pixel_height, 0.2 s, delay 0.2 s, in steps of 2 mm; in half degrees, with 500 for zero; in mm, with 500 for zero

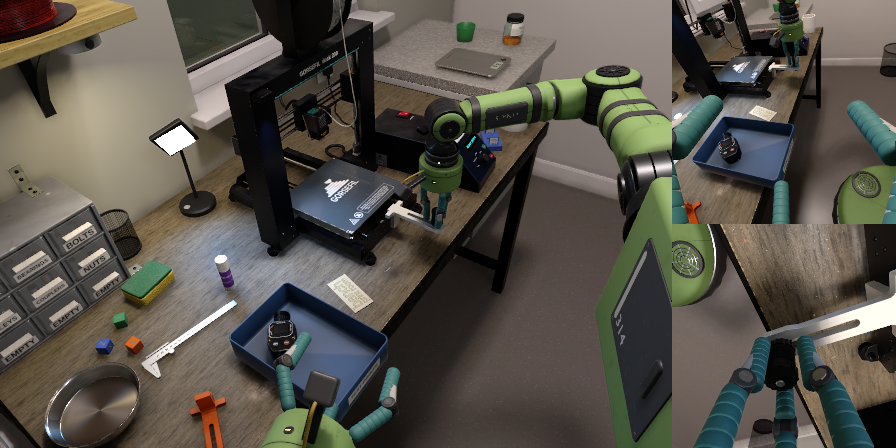R 165 666 774, 0 100 0, -90 0 43, 26. L -25 467 290, 30 24 92, 93 -30 -22, 102. Camera 1511, -5 65 75, 100 7 0

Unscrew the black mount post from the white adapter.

R436216422500366500491 L344371522
